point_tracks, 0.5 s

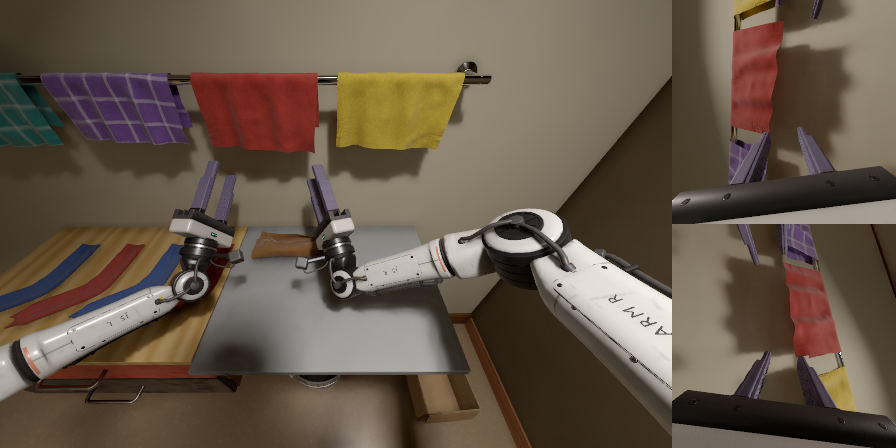R -50 -114 544, -30 -91 28, 32 -37 -87, 48. L -271 -120 535, 9 -94 32, 21 33 92, 50. Base. Head 0 42. Camera 1299, 0 -74 -67
0: (328.4, 221.4, 0.511)
1: (311.0, 183.6, 0.574)
2: (317.8, 168.1, 0.514)
10: (207.5, 220.0, 0.496)
11: (230.6, 180.2, 0.567)
12: (210.8, 164.4, 0.502)
base: (0.000, 0.000, 0.000)
head: (0.002, 0.733)

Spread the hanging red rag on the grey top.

0: (328.1, 217.4, 0.524)
1: (309.8, 177.1, 0.573)
2: (314.2, 164.4, 0.508)
10: (209.5, 215.9, 0.509)
11: (229.7, 173.0, 0.565)
12: (212.1, 160.0, 0.497)
